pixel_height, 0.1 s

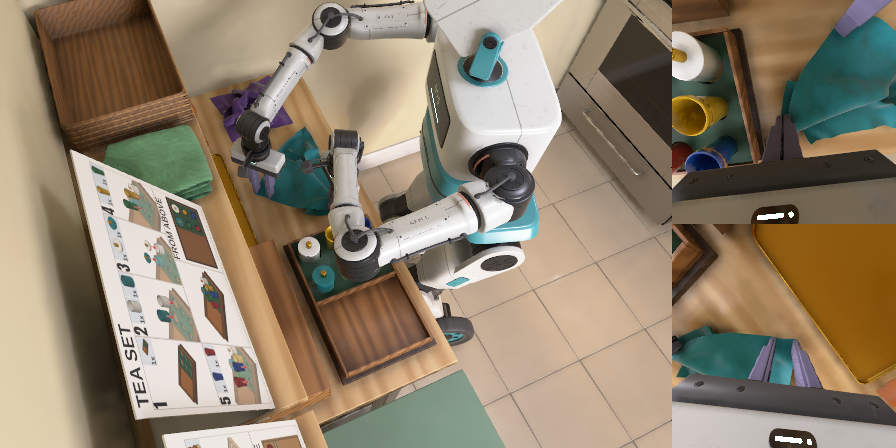R -165 1210 789, 0 100 0, -92 0 40, 30. L 25 1204 733, -7 100 -3, -41 0 91, 2. Base. Camera 1230, 2 87 49, 100 -3 0

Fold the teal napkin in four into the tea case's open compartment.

R263189016500500500500 L333206026500500500501 B500500500
